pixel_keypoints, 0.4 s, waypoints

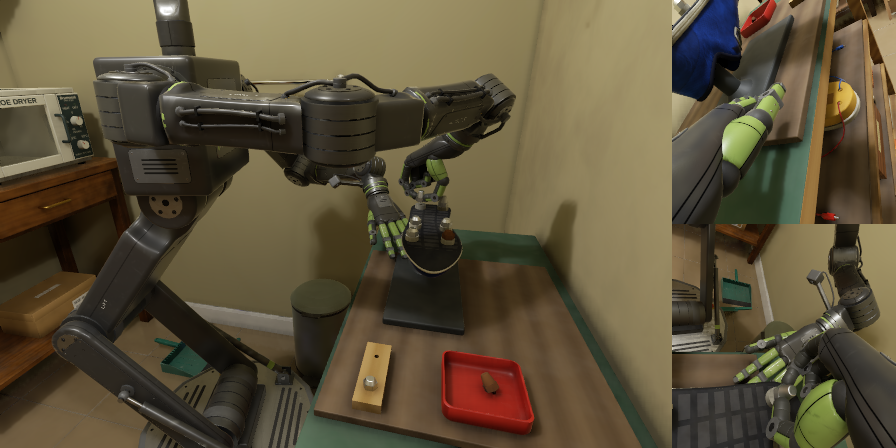R 170 -45 733, 1 93 37, -64 -28 71, 5, tips 18 33 106, 18 60 108, 6 44 64, -10 42 58, -22 42 52. L 112 66 897, 6 97 24, -26 -21 94, 28, tips 56 -104 74, 26 -139 102, 4 -153 102, -18 -145 97, -40 -123 85. Base. Camera 400, -2 -92 -38

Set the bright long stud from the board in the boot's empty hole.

R588378503587469508580466502t500503498i501495498m500500501r500499500l500500500 L543474501540541501545548517t500500500i500496495m500525520r500500500l500500500 B500501500
